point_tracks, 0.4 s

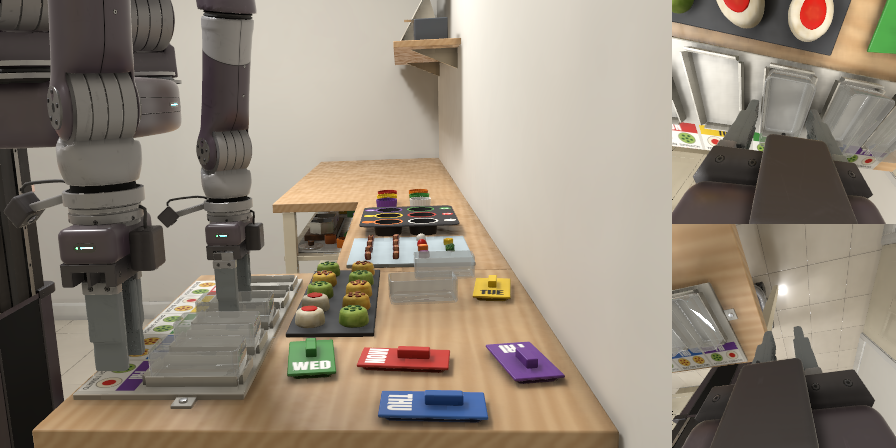R -201 116 632, 4 98 19, -9 19 -98, 28. L -148 113 1003, 5 98 18, -9 18 -98, 69. Base. Camera 330, -4 -98 -18
0: (106.2, 221.5, 0.610)
1: (129.3, 339.0, 0.656)
2: (108.6, 358.3, 0.608)
10: (228.7, 219.9, 0.982)
11: (227.3, 309.0, 0.960)
12: (241.5, 291.5, 1.047)
base: (0.000, 0.000, 0.000)

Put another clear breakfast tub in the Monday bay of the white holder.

0: (106.3, 221.5, 0.610)
1: (129.4, 339.0, 0.656)
2: (108.8, 358.2, 0.608)
10: (228.5, 212.0, 0.980)
11: (227.1, 301.1, 0.957)
12: (241.3, 284.3, 1.044)
